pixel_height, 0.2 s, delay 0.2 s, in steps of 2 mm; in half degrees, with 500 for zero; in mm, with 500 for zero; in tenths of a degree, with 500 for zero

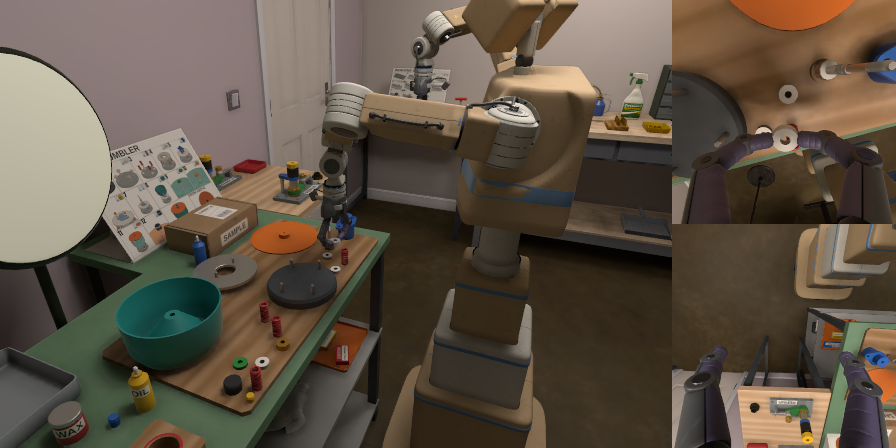R 280 339 1449, 0 100 0, -39 0 -92, 126, tips 0 -74 146, 0 74 147. L -11 573 1027, 0 100 0, 63 0 78, 22, tips 0 21 130, 0 -18 130. Base. Camera 1495, -1 45 90, 100 1 0

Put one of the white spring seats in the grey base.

R419121578 L320254463500496500485t500496498i500507497 B500500500
